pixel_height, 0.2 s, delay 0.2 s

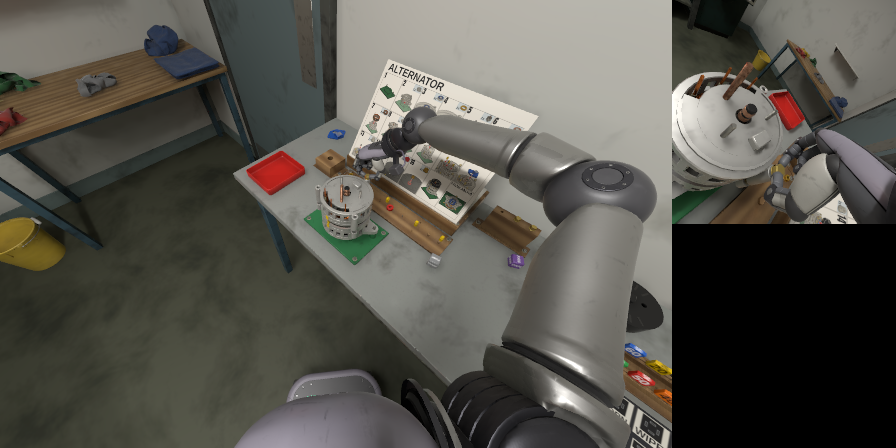R 82 458 484, 2 100 0, -84 2 54, 3, tips 15 26 90, 16 47 92, 5 37 56, -8 34 50. Base. Head -6 54. Camera 612, 0 81 58, 100 0 0

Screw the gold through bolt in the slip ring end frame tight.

R366177153501579502497t501508496i502492495m500500498r500500499 B500500500
